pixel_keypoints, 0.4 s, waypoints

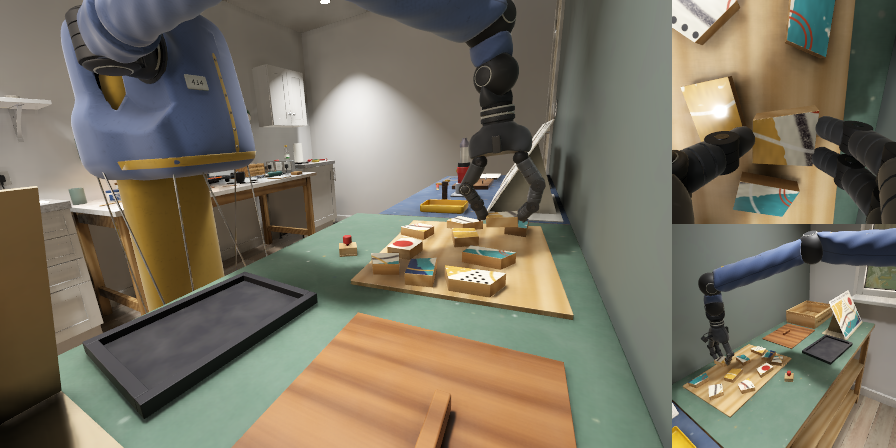R 346 -28 640, 16 96 21, 84 -2 -54, 52, tips 0 -38 176, 15 37 178, -15 37 178. Camera 242, -7 -97 -25

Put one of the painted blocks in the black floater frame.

R621388484628478453658462481t500510497i500493498m500493498
